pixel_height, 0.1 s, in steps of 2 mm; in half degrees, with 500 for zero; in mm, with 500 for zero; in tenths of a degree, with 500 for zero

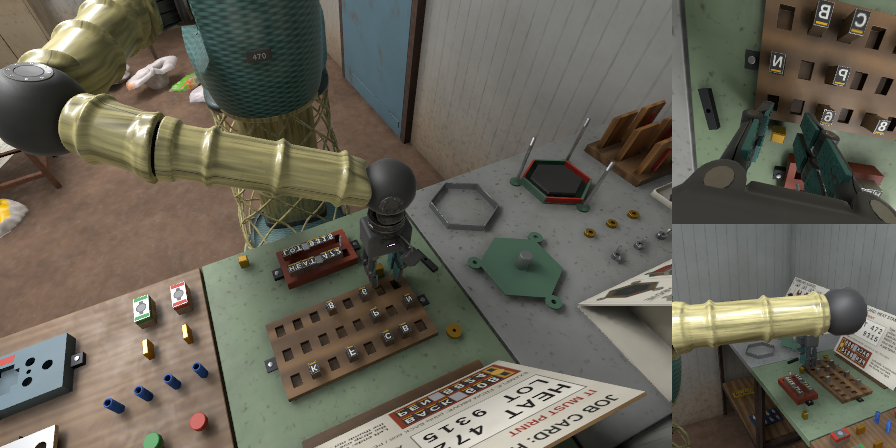R 55 624 404, 0 100 -1, -96 0 -28, 38. Base. Camera 1529, -5 76 65, 100 6 0

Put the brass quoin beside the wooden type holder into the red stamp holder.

R382269452500499500500 B500500500
